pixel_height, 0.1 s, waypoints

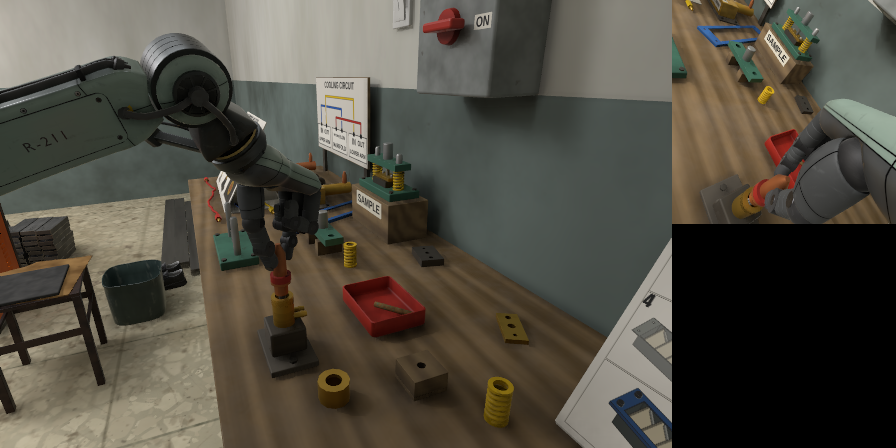R -84 232 510, 0 100 0, 58 0 82, 5, tips 20 38 149, 22 71 150, 8 54 76, -13 51 67. Camera 396, -1 35 94, 100 3 0

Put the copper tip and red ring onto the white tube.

R279250165500501500495t502514496i502486496m500500501r500500500
